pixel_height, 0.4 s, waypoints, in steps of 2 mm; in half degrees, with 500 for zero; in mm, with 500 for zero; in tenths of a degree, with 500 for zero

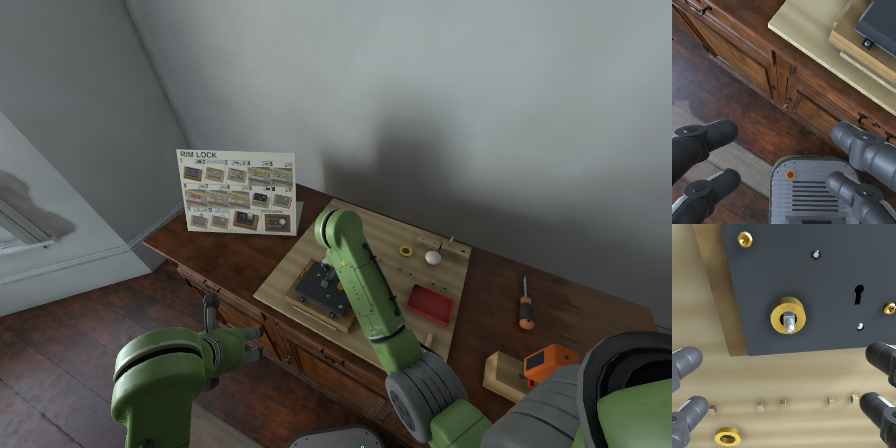R 36 616 394, 12 96 24, -86 -2 52, 103, tips 19 -59 147, 18 60 147, -18 59 147, -18 -61 147. L -202 543 178, -5 91 42, 99 0 12, 58, tips 18 37 147, 18 -37 147, -18 -37 147, -18 37 147. Base. Camera 1694, 0 73 68, 100 0 0

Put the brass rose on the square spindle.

R368257540494531507473t500510500i500481496m500481494r500519497 L235342575500500500499i500500500m500500500r500501501 B500500500
